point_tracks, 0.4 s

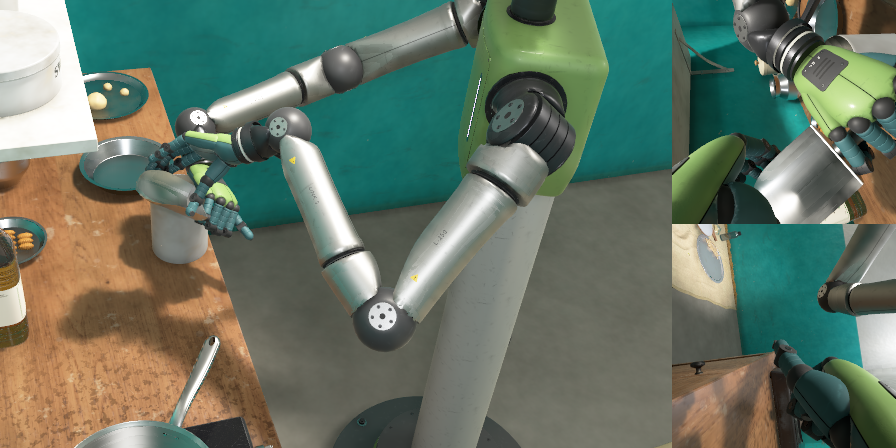R -232 35 1606, -33 94 -5, 79 24 -56, 0, tips 63 96 79, 22 47 70, 5 43 64, -12 43 61, -27 48 74. L -262 -53 1487, -68 73 0, 59 54 -60, 94, tips 15 6 124, 21 -106 124, 4 -100 125, -13 -100 122, -27 -97 106. Camera 1179, 9 -77 -64
0: (226.8, 179.3, 1.613)
1: (200.2, 241.5, 1.612)
2: (208.1, 244.4, 1.600)
3: (0.063, 0.096, 0.079)
4: (0.022, 0.047, 0.070)
5: (0.005, 0.043, 0.064)
6: (-0.012, 0.043, 0.061)
7: (-0.027, 0.048, 0.074)
10: (225.2, 137.1, 1.487)
11: (192.7, 209.3, 1.453)
12: (159.2, 173.2, 1.521)
13: (0.015, 0.006, 0.124)
14: (0.021, -0.106, 0.124)
15: (0.004, -0.100, 0.125)
16: (-0.013, -0.100, 0.122)
17: (-0.027, -0.097, 0.106)

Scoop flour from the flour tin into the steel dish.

0: (226.7, 179.0, 1.613)
1: (200.0, 241.3, 1.612)
2: (208.0, 244.1, 1.600)
3: (0.057, 0.099, 0.078)
4: (0.022, 0.047, 0.068)
5: (0.005, 0.044, 0.062)
6: (-0.012, 0.045, 0.059)
7: (-0.029, 0.047, 0.072)
10: (233.8, 128.4, 1.486)
11: (201.3, 200.3, 1.452)
12: (167.7, 164.8, 1.520)
14: (0.021, -0.103, 0.125)
16: (-0.012, -0.099, 0.122)
17: (-0.028, -0.100, 0.105)
